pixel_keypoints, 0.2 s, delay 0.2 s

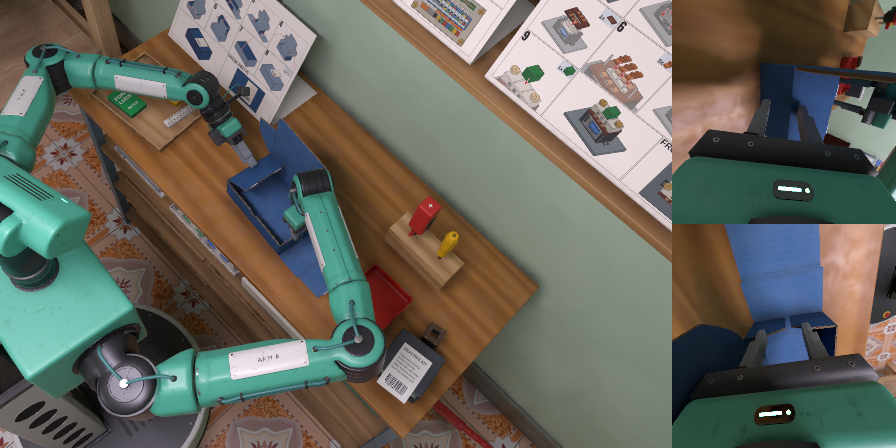R -76 9 1518, -13 42 90, -75 55 -37, 52. L -220 -160 1574, 46 74 48, 46 27 -85, 40. Base. Camera 1446, 13 -43 -89

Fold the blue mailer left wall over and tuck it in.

R471477511479497511454523509 L393357488425416497415402499 B500500500
